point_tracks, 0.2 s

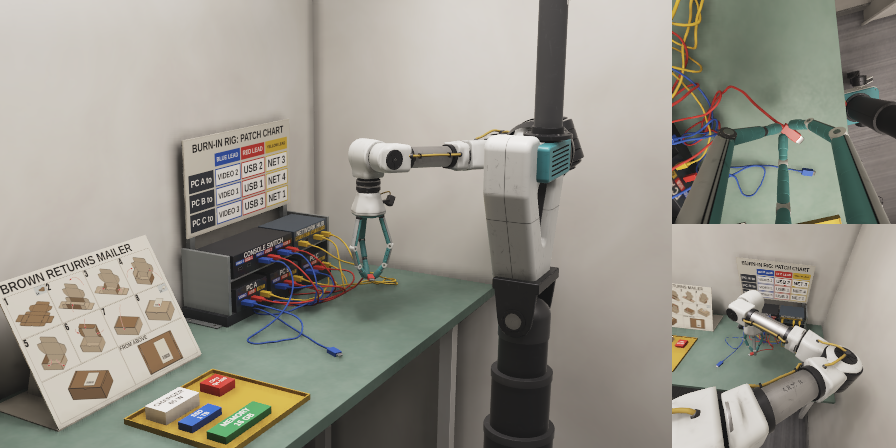R 80 120 2148, 1 98 21, 26 20 -94, 11, tips 0 -10 200, 15 6 202, -9 3 201. Base. Camera 781, 0 -97 -25
0: (367.3, 224.0, 2.123)
1: (365.5, 270.1, 2.162)
2: (369.3, 273.2, 2.133)
3: (0.000, -0.010, 0.200)
4: (0.015, 0.006, 0.202)
5: (-0.009, 0.003, 0.201)
base: (0.000, 0.000, 0.000)

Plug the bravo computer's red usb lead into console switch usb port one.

0: (353.4, 217.7, 2.115)
1: (353.3, 264.6, 2.150)
2: (352.3, 266.6, 2.130)
3: (0.000, -0.005, 0.197)
4: (-0.010, -0.002, 0.193)
5: (0.012, 0.000, 0.193)
